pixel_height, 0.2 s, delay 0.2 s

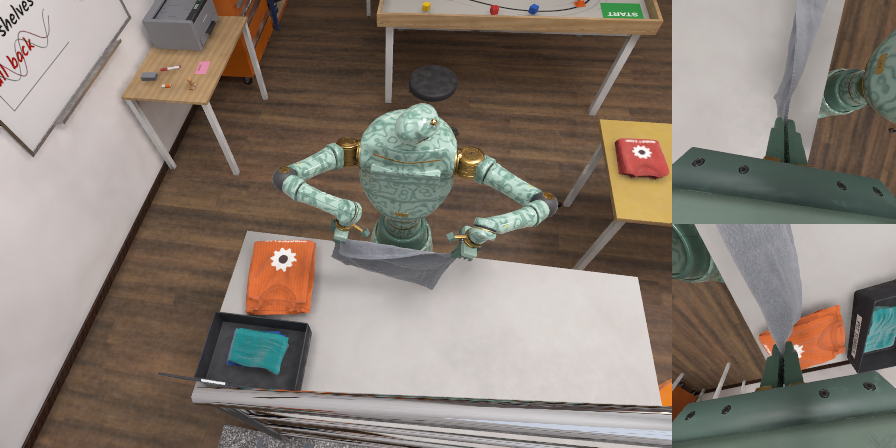R -121 1438 831, -26 97 4, -20 -1 -98, 4. L 309 1438 745, -33 94 7, 19 0 98, 3. Base. Camera 1766, -8 85 53, 100 9 0

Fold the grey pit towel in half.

R337238328500500500496 L454253329500501500498 B500500500
